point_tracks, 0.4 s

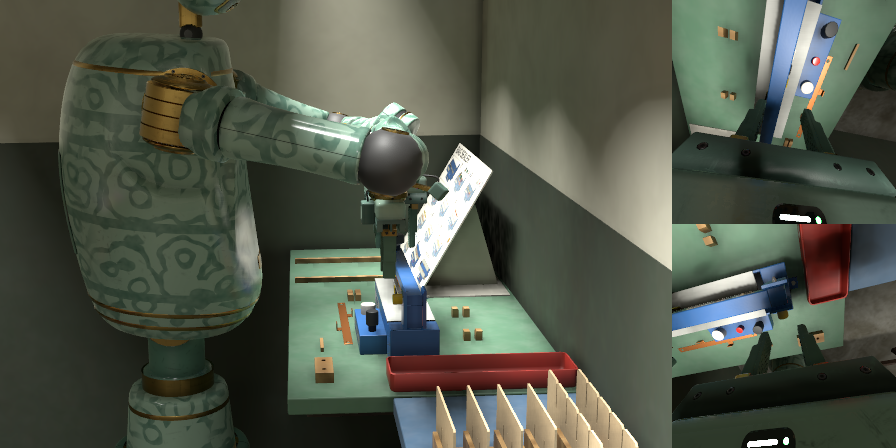R 87 73 1722, 1 98 21, 4 21 -98, 38. L 109 31 1895, 1 98 21, -100 2 -4, 50. Base. Camera 1425, -1 -98 -21
0: (387.4, 196.3, 1.697)
1: (385.6, 262.4, 1.750)
2: (388.6, 271.0, 1.694)
10: (394.3, 175.7, 1.869)
11: (375.2, 240.1, 1.894)
12: (412.8, 239.4, 1.897)
base: (0.000, 0.000, 0.000)

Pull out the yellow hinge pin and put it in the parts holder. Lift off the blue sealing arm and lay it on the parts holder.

0: (387.3, 196.2, 1.697)
1: (385.5, 262.3, 1.750)
2: (388.5, 270.8, 1.694)
10: (402.1, 175.6, 1.869)
11: (383.5, 240.2, 1.893)
12: (421.1, 239.2, 1.896)
